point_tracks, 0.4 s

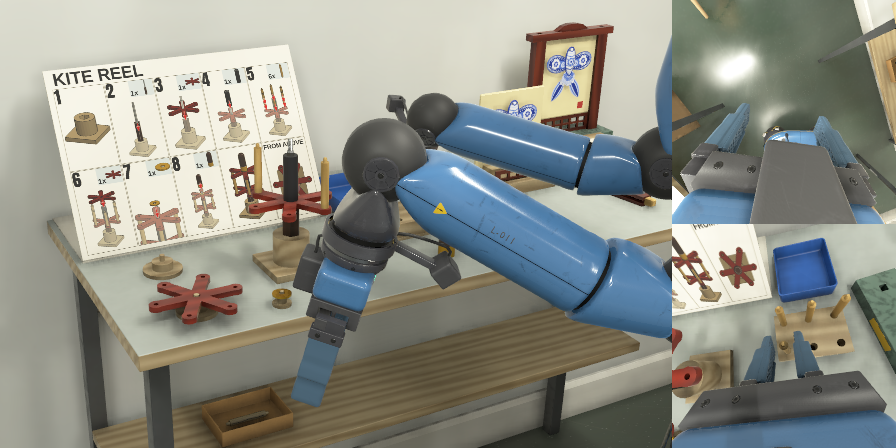R 63 -45 1606, -33 45 83, 88 -18 44, 28. L -17 136 999, -27 86 43, 17 -39 90, 94. Base. Camera 675, 1 -92 -40
0: (404.1, 156.1, 1.507)
1: (361.8, 196.9, 1.595)
2: (388.0, 191.8, 1.617)
10: (351.6, 257.5, 0.948)
11: (328.3, 332.7, 1.050)
12: (306.6, 392.5, 0.947)
base: (0.000, 0.000, 0.000)

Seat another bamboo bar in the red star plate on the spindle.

0: (403.3, 160.4, 1.511)
1: (361.0, 200.8, 1.600)
2: (387.1, 195.6, 1.622)
10: (351.7, 257.6, 0.947)
11: (328.5, 332.7, 1.050)
12: (306.8, 392.5, 0.947)
